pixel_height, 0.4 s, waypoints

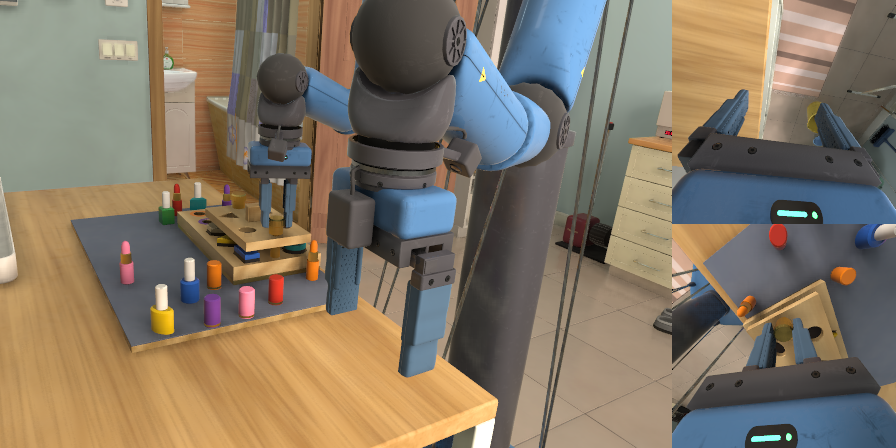R -78 297 878, -1 100 0, -97 -1 -24, 27. L 49 224 407, 0 100 0, 53 0 -85, 94. Base. Camera 409, 2 32 95, 100 -7 0

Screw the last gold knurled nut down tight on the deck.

R275216113500563500515 L376324185500500500500 B500500500
